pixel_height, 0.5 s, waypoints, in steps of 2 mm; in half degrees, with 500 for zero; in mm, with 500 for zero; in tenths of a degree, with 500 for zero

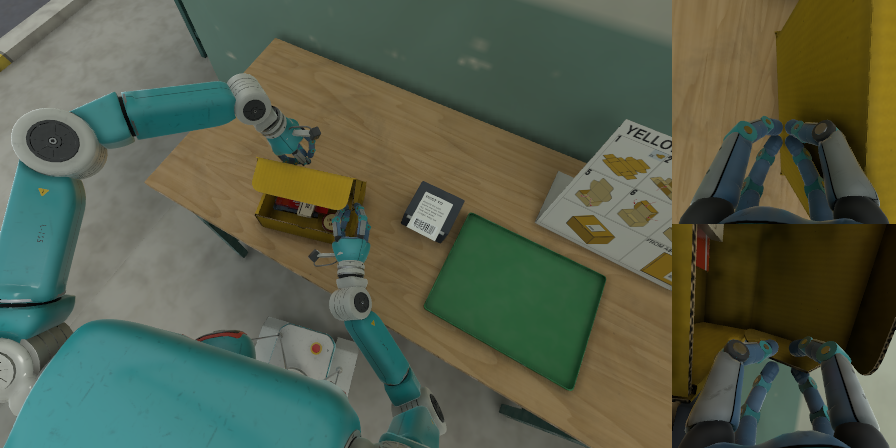R 12 694 319, 3 -3 100, 54 -84 -4, 24, tips 0 -17 123, 16 0 123, 0 20 123, -17 0 123. L -98 651 444, 37 93 4, 42 -13 -90, 9, tips 0 11 123, 11 0 123, 0 -12 123, -11 0 123. Base. Camera 1632, -3 92 38, 100 4 0

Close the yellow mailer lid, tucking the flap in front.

R353225470497498500497t500500500i500500500m500497500r500500500 L304156490500500500501t500500501i501500500m500499500r498500501 B500500500
